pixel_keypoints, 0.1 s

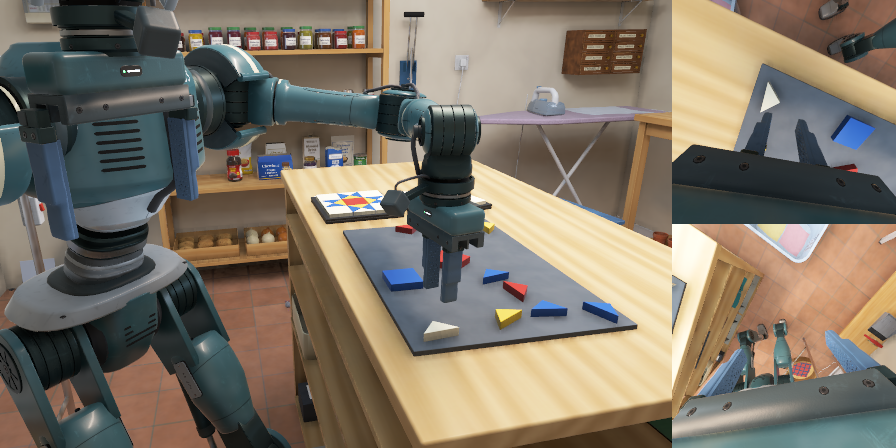R -172 -18 434, 2 94 33, -54 29 -79, 110. L 140 83 695, 2 94 33, -36 -31 88, 34. Base. Camera 376, -2 -94 -33

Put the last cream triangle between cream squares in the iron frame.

R273243501 L607479469593597471612624467 B500500500
